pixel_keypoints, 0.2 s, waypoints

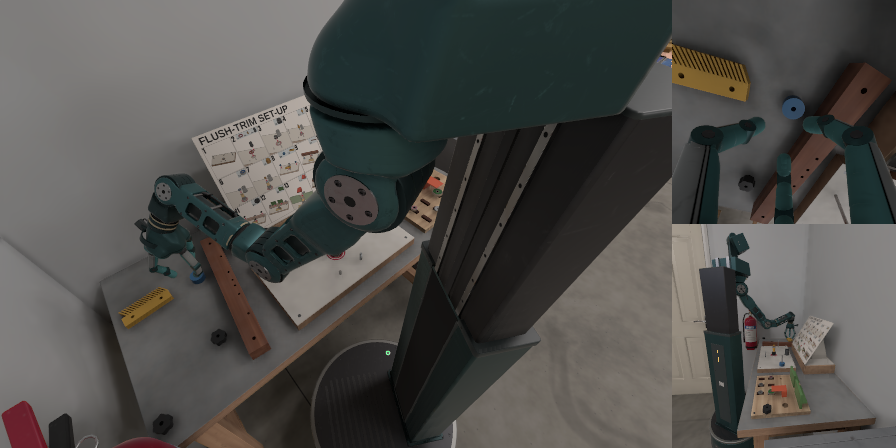R -392 114 803, 5 69 72, 86 -40 32, 52, tips 0 -34 152, 30 17 152, -30 17 152. Base. Camera 709, -5 -69 -72

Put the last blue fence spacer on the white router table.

R337521548343572545367556542t500500500i500500500m500500500 B500500500
